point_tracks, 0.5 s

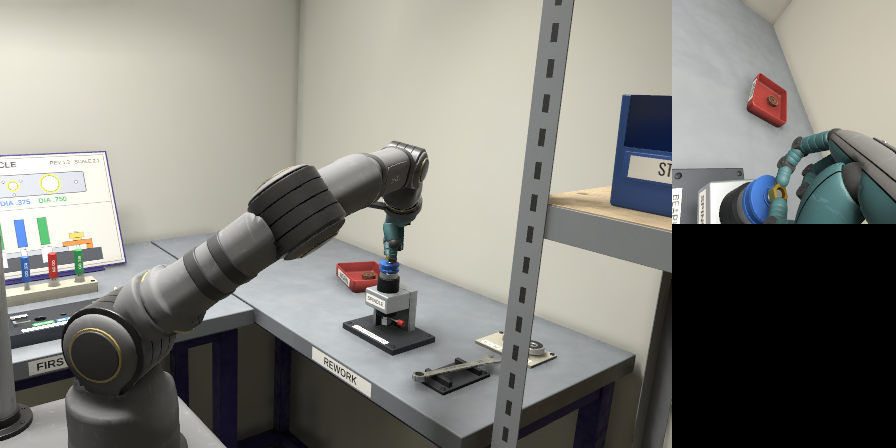R 100 67 1093, -5 97 23, 16 -22 96, 2, tips 13 28 90, 20 48 90, 6 37 59. Base. Camera 466, 4 -97 -24
0: (395.7, 194.5, 1.066)
1: (390.7, 262.4, 1.082)
2: (391.6, 259.0, 1.103)
3: (0.013, 0.028, 0.090)
4: (0.020, 0.048, 0.090)
5: (0.006, 0.037, 0.059)
base: (0.000, 0.000, 0.000)

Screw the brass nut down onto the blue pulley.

0: (395.2, 195.3, 1.061)
1: (384.7, 261.6, 1.088)
2: (395.6, 261.6, 1.091)
3: (0.017, 0.035, 0.087)
4: (0.016, 0.043, 0.088)
5: (0.006, 0.037, 0.055)
